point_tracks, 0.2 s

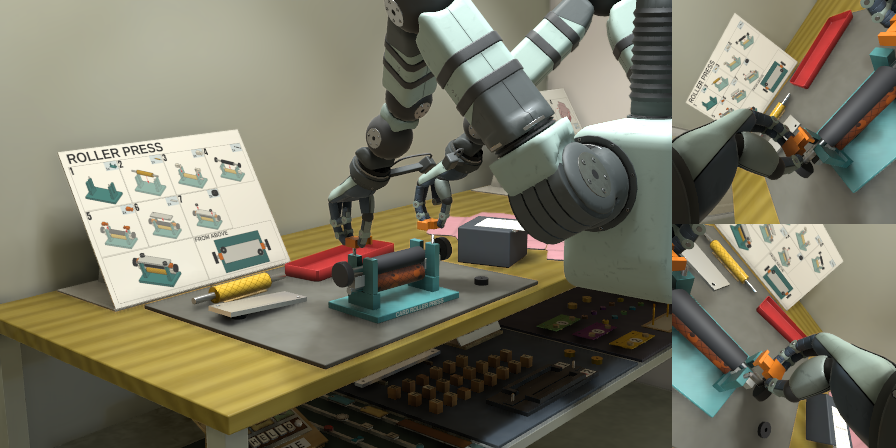R 172 -6 1642, 1 98 22, -68 -15 72, 19, tips 13 24 104, 20 56 105, 5 56 105, -8 34 49. L 30 24 1516, 2 98 21, 66 14 -74, 20, tips 13 -23 104, 20 -56 105, 6 -56 105, -8 -34 49. Base. Camera 493, -2 -98 -22
0: (433.9, 151.5, 1.615)
1: (441.5, 221.0, 1.628)
2: (424.7, 217.6, 1.656)
3: (0.013, 0.024, 0.104)
4: (0.020, 0.056, 0.105)
5: (0.005, 0.056, 0.105)
6: (-0.008, 0.034, 0.049)
10: (352.0, 164.6, 1.492)
11: (361.5, 239.8, 1.502)
12: (345.1, 236.0, 1.531)
13: (0.013, -0.023, 0.104)
14: (0.020, -0.056, 0.105)
15: (0.006, -0.056, 0.105)
16: (-0.008, -0.034, 0.049)
base: (0.000, 0.000, 0.000)

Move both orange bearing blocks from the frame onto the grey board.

0: (438.7, 139.9, 1.626)
1: (443.1, 208.5, 1.644)
2: (432.6, 206.6, 1.661)
3: (0.014, 0.039, 0.100)
4: (0.019, 0.047, 0.103)
5: (0.005, 0.049, 0.102)
6: (-0.008, 0.035, 0.048)
10: (344.7, 155.3, 1.474)
11: (351.4, 230.7, 1.490)
12: (341.0, 228.5, 1.508)
13: (0.014, -0.033, 0.101)
14: (0.020, -0.050, 0.104)
15: (0.005, -0.050, 0.103)
16: (-0.008, -0.035, 0.048)
